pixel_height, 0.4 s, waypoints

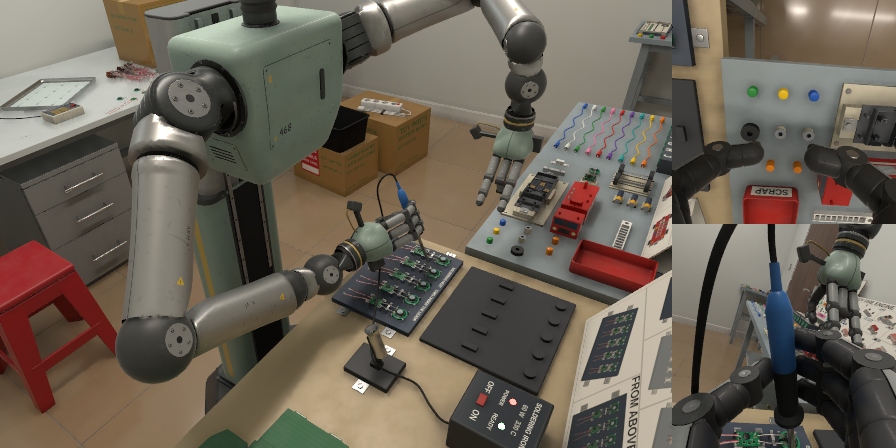R 129 580 852, 76 -11 65, 55 -42 -72, 11, tips 0 -14 144, 23 14 147, 0 14 147, -23 14 147. L 357 575 942, 0 100 -1, 58 0 81, 27, tips 0 23 129, 23 -101 131, 0 -22 131, -23 -101 131. Base. Camera 711, -2 57 82, 100 4 0

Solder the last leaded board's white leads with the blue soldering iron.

R407212135500500500490t500526485i500483492m500483492r500482492 L506187135t500500500i500498498m500499500r500497497 B500500500
